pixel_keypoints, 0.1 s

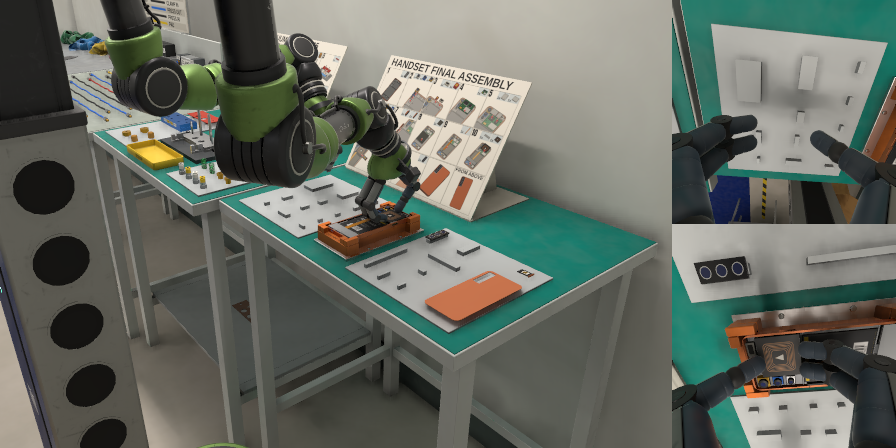R 103 -14 1185, 2 89 45, -81 28 -52, 32, tips 0 -27 129, 12 22 130, -12 22 130. L -39 -128 1322, 2 90 43, 60 34 -73, 52, tips 0 35 133, 12 -34 134, -12 -34 134. Base. Camera 527, -2 -90 -43

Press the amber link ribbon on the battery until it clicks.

R552402500562483501540494499t500499500i500501500m500501500 L480331500492419498471404502t500500500i500500500m500500500 B500500500
